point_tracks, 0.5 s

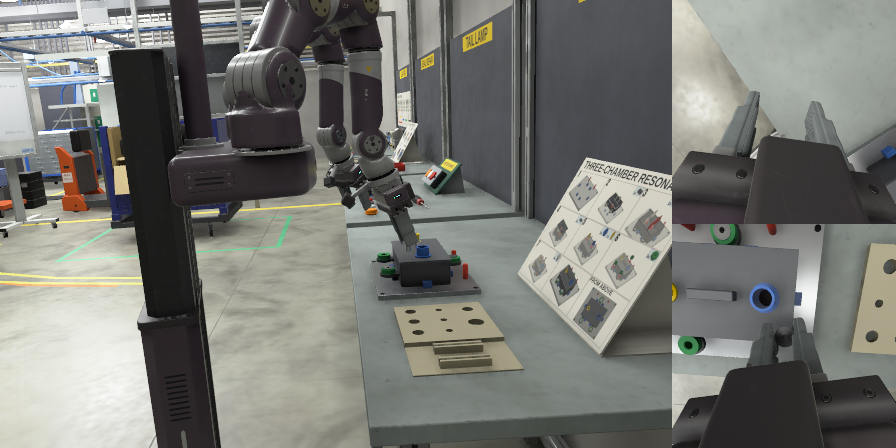R 156 30 1182, 40 88 25, 23 17 -96, 20. L 65 -58 1562, 34 80 49, 74 9 -67, 50. Base. Camera 410, -7 -98 -21
0: (386.5, 187.2, 1.152)
1: (403.7, 235.2, 1.202)
2: (410.4, 238.8, 1.163)
10: (343.6, 167.2, 1.503)
11: (367.1, 203.7, 1.538)
12: (348.3, 202.0, 1.585)
base: (0.000, 0.000, 0.000)

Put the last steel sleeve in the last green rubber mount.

0: (367.5, 181.9, 1.275)
1: (385.6, 226.0, 1.318)
2: (388.5, 229.0, 1.282)
10: (343.6, 167.3, 1.503)
11: (367.1, 203.7, 1.539)
12: (348.3, 202.0, 1.586)
base: (0.000, 0.000, 0.001)
